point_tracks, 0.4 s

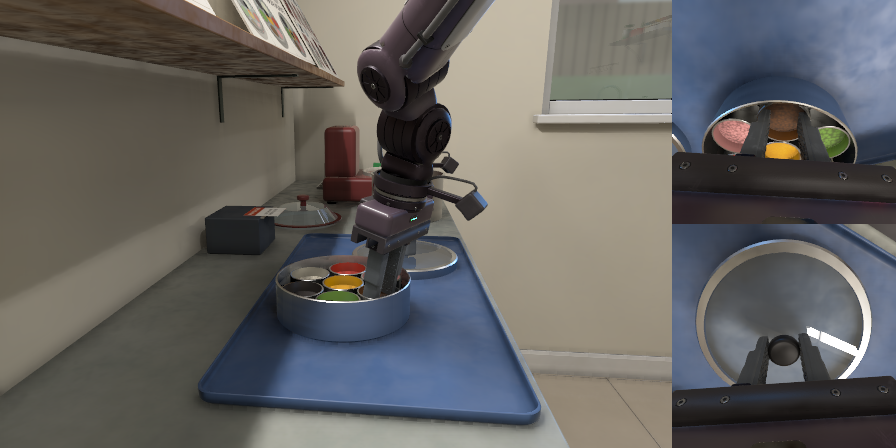R 124 39 858, 1 97 24, 39 22 -90, 31. L 57 84 607, -15 92 36, -61 20 -77, 29. Base. Camera 280, -1 -97 -24
0: (404.7, 179.4, 0.829)
1: (396.0, 241.1, 0.880)
2: (410.4, 248.3, 0.835)
10: (397.5, 200.9, 0.564)
11: (368.6, 293.8, 0.588)
12: (388.7, 282.3, 0.626)
base: (0.000, 0.000, 0.000)

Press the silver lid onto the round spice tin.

0: (404.7, 179.4, 0.829)
1: (400.3, 243.2, 0.867)
2: (406.0, 246.0, 0.849)
10: (397.7, 202.0, 0.565)
11: (370.4, 293.8, 0.592)
12: (387.6, 283.9, 0.624)
